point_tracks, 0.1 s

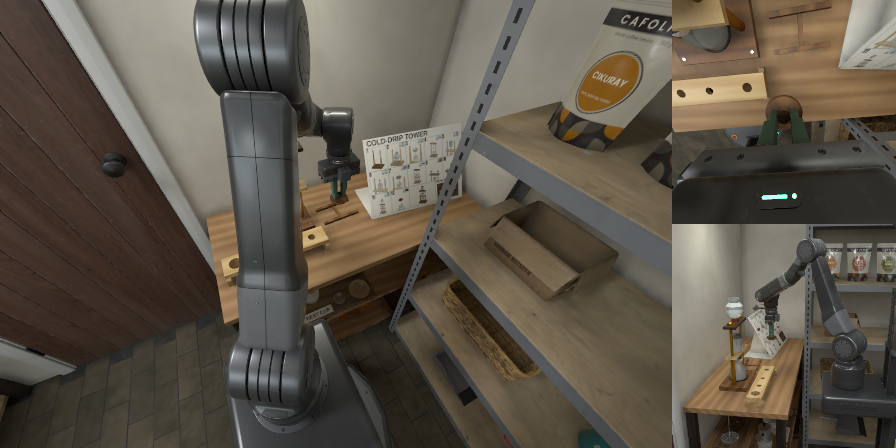R 9 -93 798, 0 68 73, 91 -31 28, 16. Base. Camera 1458, 0 -68 -73
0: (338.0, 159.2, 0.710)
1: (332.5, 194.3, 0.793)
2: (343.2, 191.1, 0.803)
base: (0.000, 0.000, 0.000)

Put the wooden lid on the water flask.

0: (329.3, 141.8, 0.679)
1: (326.8, 179.5, 0.764)
2: (333.1, 177.7, 0.770)
